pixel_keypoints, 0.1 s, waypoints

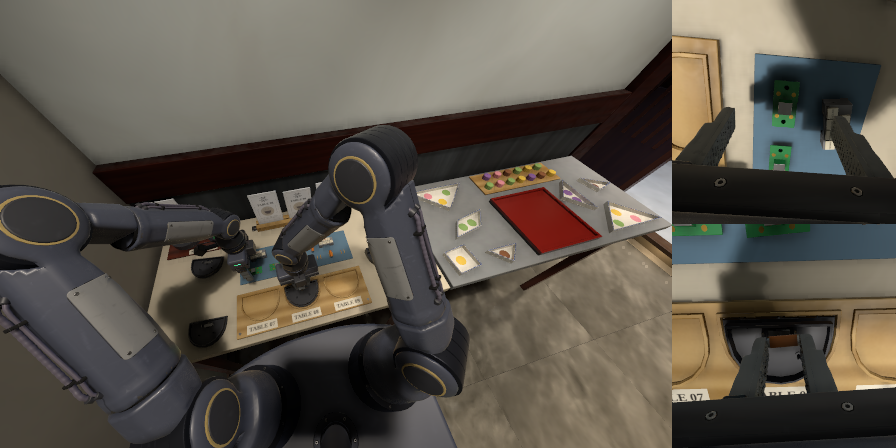R -109 187 710, 0 60 80, 95 -26 19, 27. L -285 134 735, 0 61 80, -26 -77 59, 84. Base. Camera 727, 0 -60 -80

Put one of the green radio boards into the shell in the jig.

R459565501461591505467588497 L400530500412539500413581501 B501500500
